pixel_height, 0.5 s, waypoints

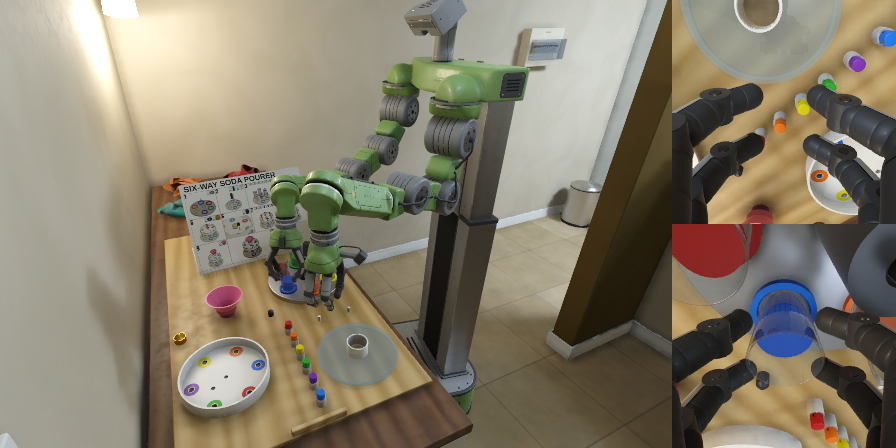R -153 640 905, -2 98 -20, 99 -1 -11, 38, tips 19 -26 146, 18 27 146, -18 26 146, -18 -27 146. L -28 527 656, 0 100 0, -36 0 -93, 26, tips 19 21 146, 18 -21 146, -18 -21 146, -18 22 146. Base. Camera 719, -1 46 89, 100 1 0

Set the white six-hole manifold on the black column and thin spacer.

R284259129500500500503t500498501i500501501m500503501r500499501 L317304175500466503494t500497499i500504499m500505499r500495499 B500500500
